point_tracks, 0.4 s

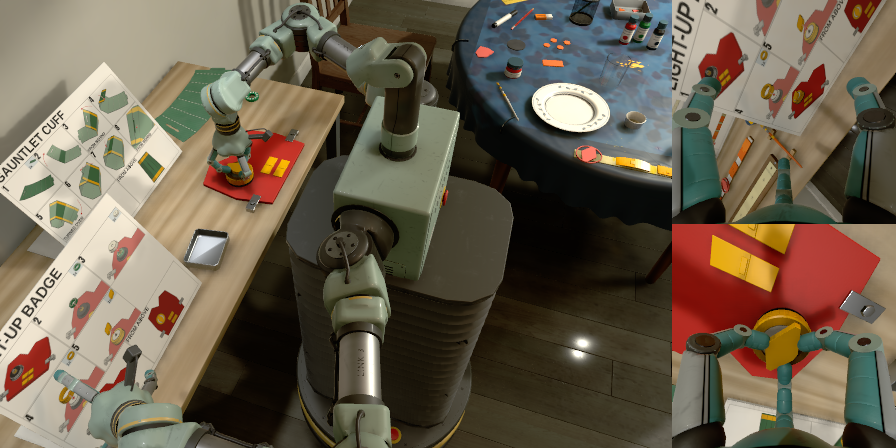R -255 -138 1442, 2 62 78, -43 71 -55, 34, tips 0 -25 133, 20 12 131, -21 13 132. L -383 293 912, -60 7 80, 73 -36 58, 142, tips 0 82 147, 71 -41 147, -71 -41 147. Base. Camera 1876, -1 -62 -78
0: (229.5, 135.7, 1.347)
1: (242.5, 163.3, 1.456)
2: (231.7, 176.8, 1.427)
3: (0.000, -0.025, 0.133)
4: (0.020, 0.012, 0.131)
5: (-0.021, 0.013, 0.132)
10: (124.4, 415.3, 0.816)
11: (148.7, 374.8, 0.959)
12: (52.8, 428.6, 0.865)
13: (0.000, 0.082, 0.147)
14: (0.071, -0.041, 0.147)
15: (-0.071, -0.041, 0.147)
base: (0.000, 0.000, 0.000)

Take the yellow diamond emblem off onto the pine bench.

0: (228.1, 130.4, 1.332)
1: (239.9, 160.5, 1.437)
2: (232.0, 170.3, 1.416)
3: (0.000, -0.018, 0.130)
4: (0.015, 0.007, 0.128)
5: (-0.015, 0.006, 0.128)
10: (124.8, 415.4, 0.816)
11: (149.0, 374.9, 0.959)
12: (53.0, 428.6, 0.865)
